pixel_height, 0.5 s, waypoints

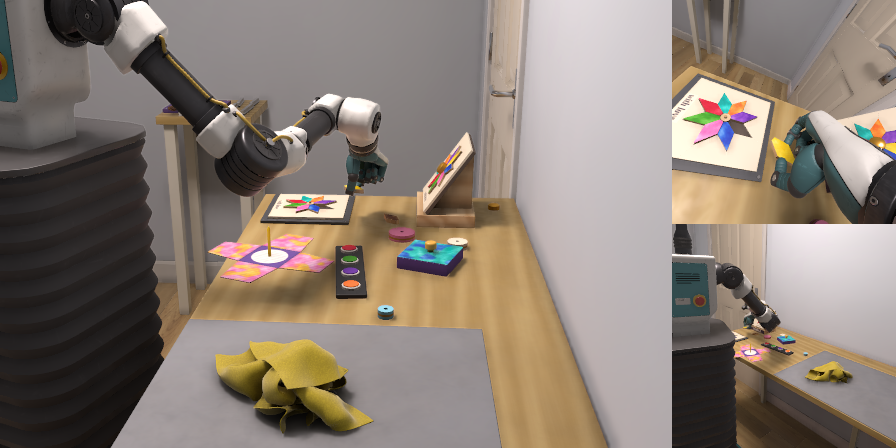R 36 511 1638, -15 99 6, 34 0 94, 10, tips 18 28 106, 18 64 108, 7 44 66, -10 42 60, -21 41 54. Base. Camera 568, 0 33 94, 100 1 0

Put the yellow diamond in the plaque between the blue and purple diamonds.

R332201023500472501497t500501499i501496498m500500500r500500500l501499500 B500500500
